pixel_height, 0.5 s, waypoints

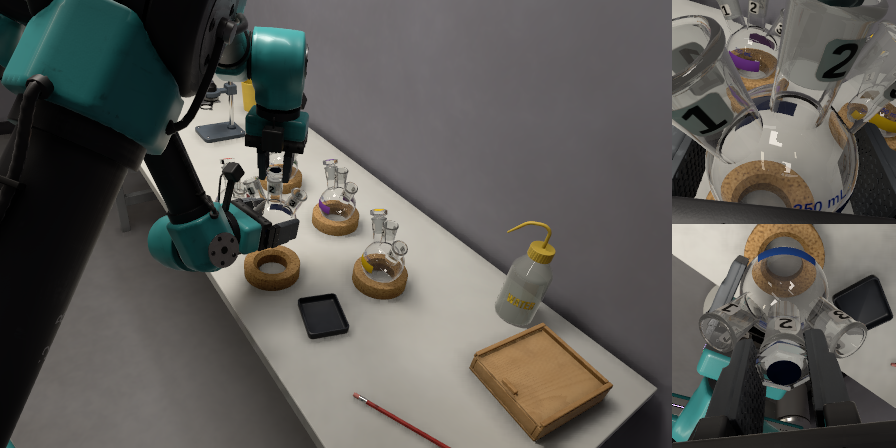R -63 391 693, -1 100 -1, 100 1 -8, 29. L -63 490 694, 68 18 71, 72 0 -69, 84. Camera 625, 6 58 81, 99 -10 0

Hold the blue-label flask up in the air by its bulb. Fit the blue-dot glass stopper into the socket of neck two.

R275167238499500500484 L273215138501500499485
